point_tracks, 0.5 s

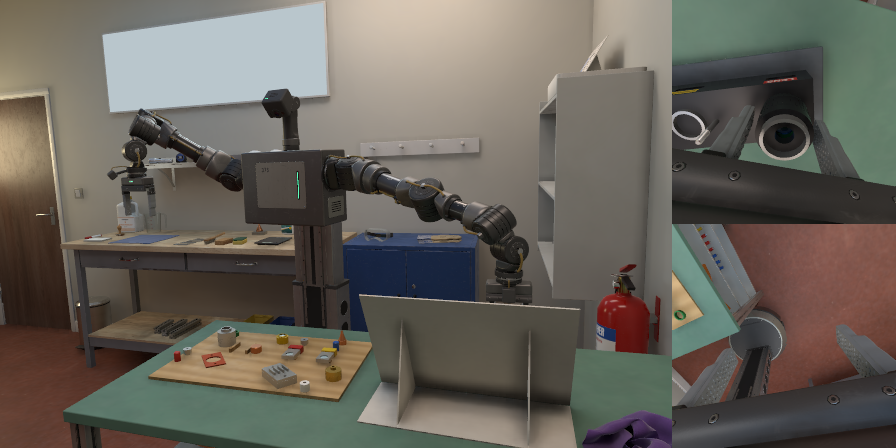R -672 -40 1710, 4 99 14, -88 -3 48, 110. L 449 268 1297, 4 99 14, 95 0 -32, 63. Base. Camera 557, -4 -99 -14
0: (135.9, 176.2, 1.694)
1: (152.4, 211.7, 1.679)
2: (126.4, 210.9, 1.742)
10: (507.8, 281.0, 1.281)
11: (524.6, 327.1, 1.283)
12: (490.7, 324.8, 1.310)
base: (0.000, 0.000, 0.000)

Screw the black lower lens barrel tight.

0: (135.9, 176.3, 1.694)
1: (152.4, 211.8, 1.679)
2: (126.4, 211.0, 1.742)
10: (507.7, 281.2, 1.281)
11: (512.9, 321.5, 1.330)
12: (501.4, 330.9, 1.266)
